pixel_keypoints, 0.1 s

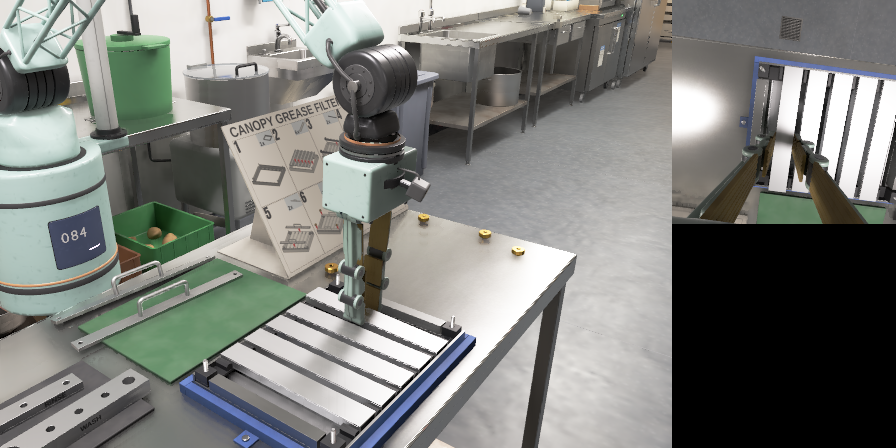R 42 119 938, -3 90 43, -61 32 -72, 33. Base. Camera 1422, 0 -91 -41

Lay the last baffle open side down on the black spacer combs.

R527511503533607499517624506 B500500500
